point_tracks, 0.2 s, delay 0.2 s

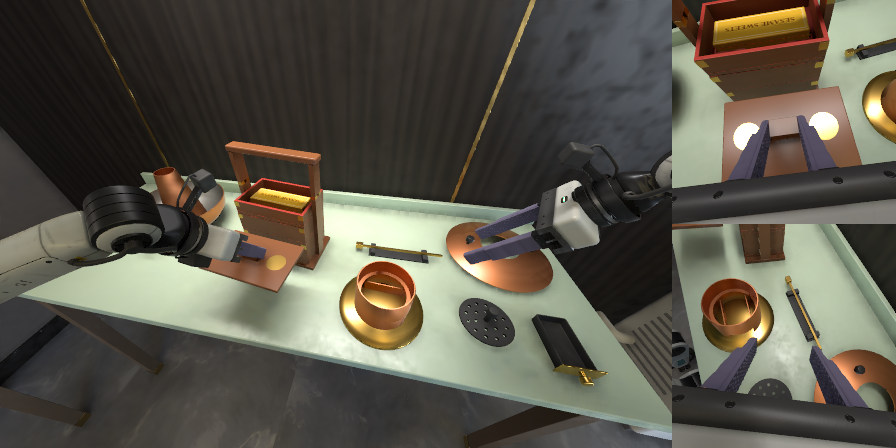R 293 41 460, -44 39 80, 63 -50 59, 80. L -191 59 503, 19 25 95, 95 21 -25, 40. Base. Head -6 40. Camera 525, 0 -76 -64
0: (548.6, 219.3, 0.363)
1: (471.3, 257.7, 0.430)
2: (483.4, 230.5, 0.489)
10: (211.4, 239.8, 0.389)
11: (261.3, 252.5, 0.496)
12: (238.6, 246.2, 0.510)
base: (0.000, 0.000, 0.000)
head: (-0.098, 0.700)

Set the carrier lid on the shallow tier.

0: (548.7, 219.4, 0.363)
1: (471.4, 257.8, 0.430)
2: (483.5, 230.4, 0.489)
10: (199.4, 192.6, 0.360)
11: (247.3, 214.6, 0.472)
12: (239.2, 212.7, 0.477)
